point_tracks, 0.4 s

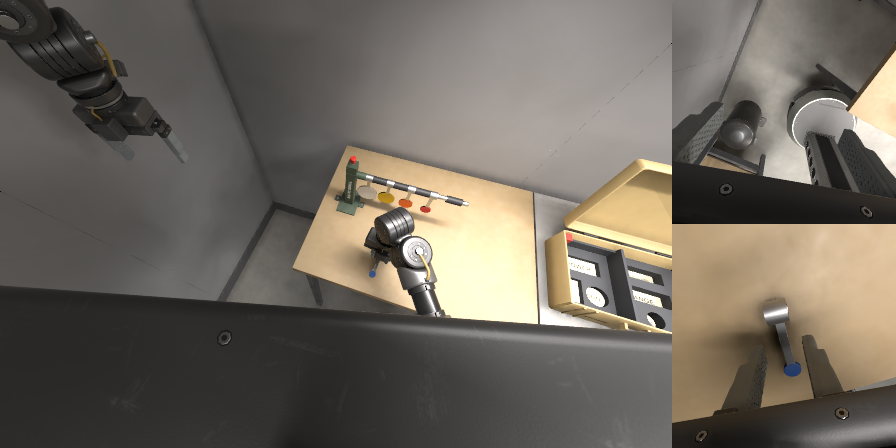R 140 103 770, 0 48 88, 89 40 -22, 35. L -386 -148 521, 0 48 88, 100 6 -3, 110. Camera 776, 0 -48 -88
0: (386.3, 239.7, 0.665)
1: (371.3, 252.0, 0.777)
2: (387.5, 259.5, 0.764)
10: (107.7, 102.5, 0.415)
11: (183.6, 155.2, 0.518)
12: (124.3, 152.1, 0.523)

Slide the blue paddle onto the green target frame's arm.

0: (384.9, 242.4, 0.684)
1: (370.5, 253.9, 0.795)
2: (386.2, 261.3, 0.783)
10: (107.6, 102.5, 0.415)
11: (183.6, 155.3, 0.518)
12: (124.2, 152.2, 0.522)
